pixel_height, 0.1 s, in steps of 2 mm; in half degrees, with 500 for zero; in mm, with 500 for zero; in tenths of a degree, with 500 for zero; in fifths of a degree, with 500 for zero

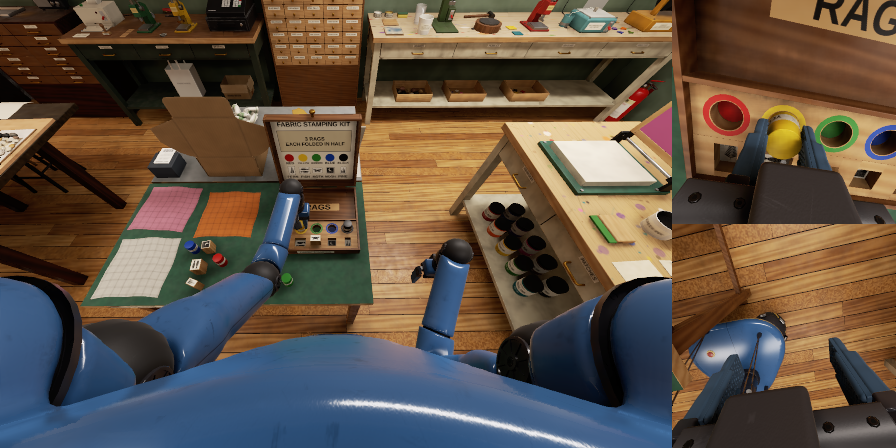R 331 785 261, 0 100 0, 100 0 0, 94. L -149 798 494, 0 100 0, 100 0 1, 35. Base. Head 0 58. Camera 1657, 0 85 53, 100 0 0

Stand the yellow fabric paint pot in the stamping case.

L300224429500499501512 B500500500 E501500
